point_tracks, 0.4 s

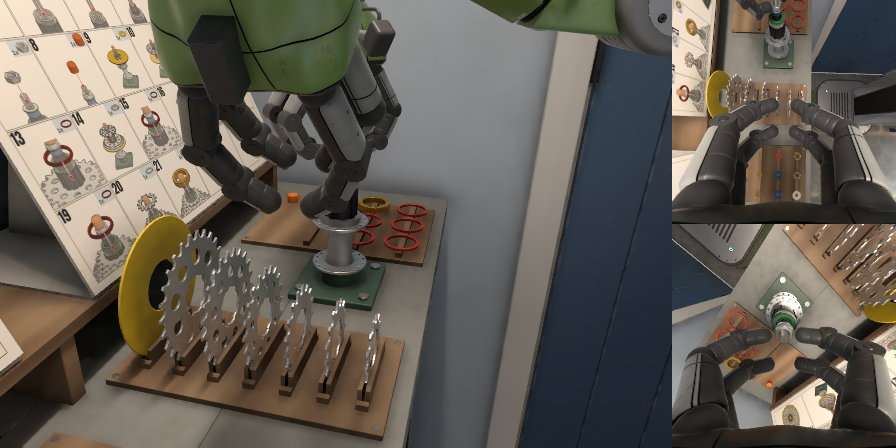R -2 -69 557, -1 91 41, -88 19 -44, 22, tips 18 -19 131, 18 19 130, -18 19 130, -18 -19 130. L -24 -31 338, 11 57 81, 97 11 -21, 12, tips 18 14 147, 18 -14 146, -18 -14 146, -18 14 146. Base. Camera 300, 2 -91 -41
0: (334.3, 32.2, 0.508)
1: (350.7, 153.0, 0.566)
2: (314.3, 158.4, 0.547)
3: (0.018, -0.019, 0.131)
4: (0.018, 0.019, 0.130)
5: (-0.018, 0.019, 0.130)
6: (-0.018, -0.019, 0.130)
10: (249.6, -1.2, 0.240)
11: (320.9, 175.9, 0.334)
12: (271.3, 171.0, 0.341)
13: (0.018, 0.014, 0.147)
14: (0.018, -0.014, 0.146)
15: (-0.018, -0.014, 0.146)
16: (-0.018, 0.014, 0.146)
base: (0.000, 0.000, 0.000)

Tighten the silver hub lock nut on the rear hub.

0: (324.2, 32.5, 0.493)
1: (325.7, 152.9, 0.562)
2: (321.7, 165.7, 0.523)
4: (0.018, 0.018, 0.130)
5: (-0.018, 0.018, 0.131)
6: (-0.018, -0.019, 0.131)
10: (249.5, -0.8, 0.240)
11: (320.9, 176.1, 0.334)
12: (271.3, 171.2, 0.341)
13: (0.018, 0.014, 0.146)
base: (0.000, 0.000, -0.001)
